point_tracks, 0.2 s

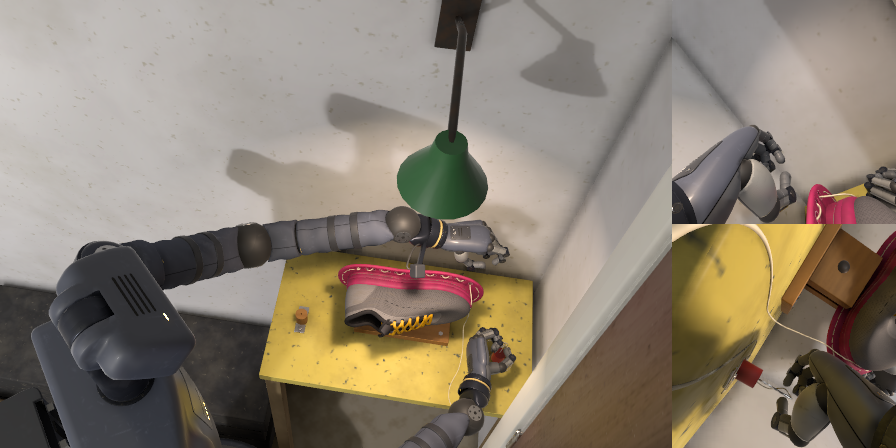R 378 261 1524, 87 -30 39, -47 -74 48, 8, tips 17 31 106, 18 63 108, 6 44 74, -10 40 66, -22 39 60. L 323 86 1442, 54 53 66, -84 28 46, 5, tips 17 -33 106, 18 -62 108, 6 -43 74, -10 -40 66, -22 -39 59. Base. Camera 1487, 1 -55 -83
0: (463.0, 361.8, 1.476)
1: (510.0, 346.3, 1.517)
2: (502.7, 336.1, 1.530)
3: (0.017, 0.031, 0.106)
4: (0.018, 0.063, 0.108)
5: (0.006, 0.044, 0.074)
6: (-0.010, 0.040, 0.066)
7: (-0.022, 0.039, 0.060)
10: (466.0, 234.7, 1.363)
11: (484.0, 265.7, 1.448)
12: (495.2, 262.7, 1.436)
13: (0.017, -0.033, 0.106)
14: (0.018, -0.062, 0.108)
15: (0.006, -0.043, 0.074)
16: (-0.010, -0.040, 0.066)
17: (-0.022, -0.039, 0.059)
base: (0.000, 0.000, 0.000)

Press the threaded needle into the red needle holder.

0: (462.9, 361.3, 1.473)
1: (510.1, 345.6, 1.513)
2: (502.7, 335.4, 1.526)
4: (0.017, 0.062, 0.108)
10: (466.0, 234.6, 1.363)
11: (484.0, 265.7, 1.448)
12: (495.2, 262.6, 1.437)
13: (0.018, -0.033, 0.106)
14: (0.018, -0.061, 0.108)
15: (0.006, -0.044, 0.074)
17: (-0.021, -0.039, 0.059)
